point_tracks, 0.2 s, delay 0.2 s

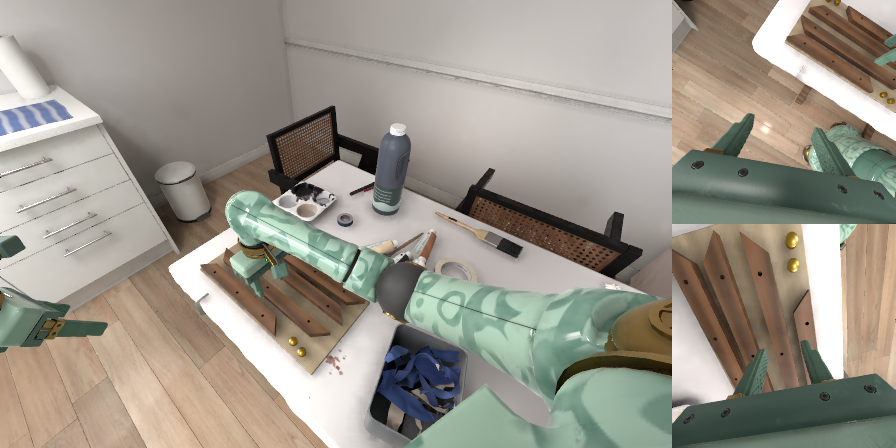R -151 132 614, -1 73 69, -63 53 -57, 46. L -429 158 451, 14 38 91, 94 25 -25, 80. Base. Head -29 44. Camera 1364, 0 -72 -69
0: (258.6, 246.3, 0.531)
1: (279.2, 272.5, 0.633)
2: (256.6, 291.6, 0.595)
10: (-20.5, 311.9, 0.341)
11: (97.7, 328.6, 0.438)
12: (55.5, 308.3, 0.463)
base: (0.000, 0.000, 0.000)
head: (-0.498, 0.764)

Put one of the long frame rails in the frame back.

0: (256.2, 249.6, 0.585)
1: (275.1, 273.8, 0.685)
2: (255.2, 290.3, 0.650)
10: (-20.4, 311.8, 0.341)
11: (97.8, 328.6, 0.438)
12: (55.6, 308.3, 0.463)
